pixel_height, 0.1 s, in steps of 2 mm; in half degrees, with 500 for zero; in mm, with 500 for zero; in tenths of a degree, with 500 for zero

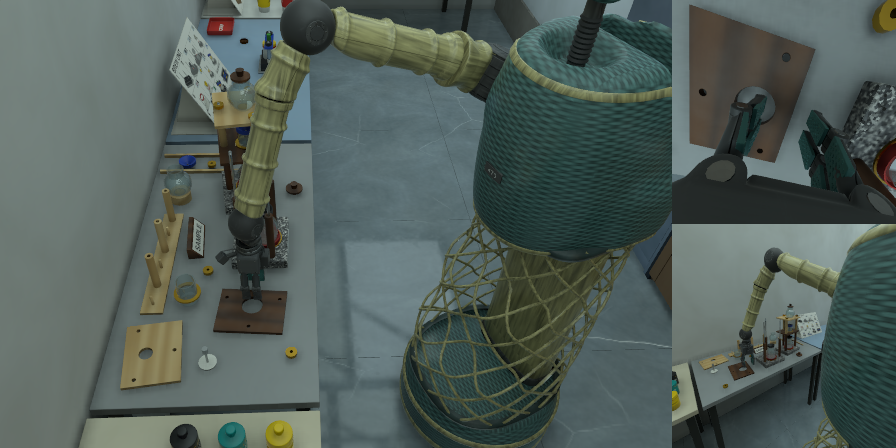R -196 1188 1002, 0 100 0, 3 0 100, 55. Base. Camera 1972, 2 69 72, 100 -2 0

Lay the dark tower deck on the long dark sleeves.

R253286388500500500500
